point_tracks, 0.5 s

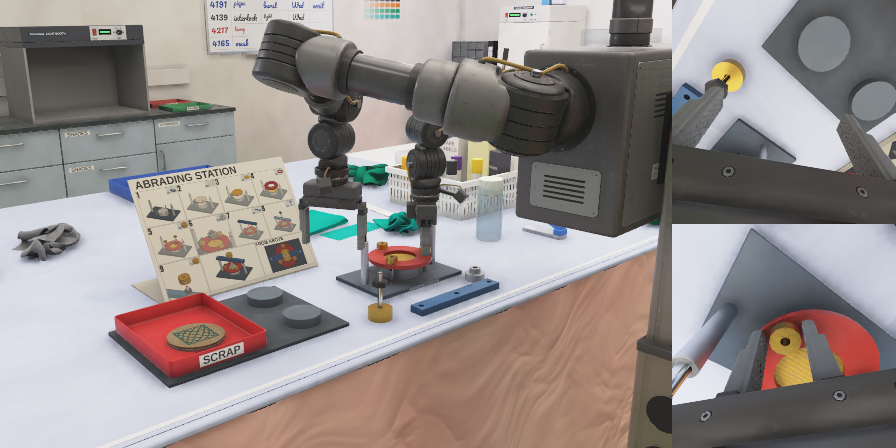R 215 58 1691, 2 96 27, -7 27 -96, 35. L -6 33 1426, 1 96 28, -93 -9 36, 110. Base. Camera 596, -2 -96 -28
0: (424.6, 198.7, 1.658)
1: (423.3, 243.6, 1.717)
2: (424.6, 250.5, 1.664)
10: (331.3, 181.8, 1.393)
11: (303.0, 236.2, 1.450)
12: (362.2, 242.6, 1.403)
base: (0.000, 0.000, 0.000)

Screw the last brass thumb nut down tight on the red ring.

0: (415.1, 187.0, 1.660)
1: (411.6, 232.1, 1.721)
2: (417.9, 239.1, 1.663)
10: (331.2, 182.0, 1.394)
11: (302.9, 236.4, 1.451)
12: (362.0, 242.8, 1.404)
base: (0.000, 0.000, 0.001)
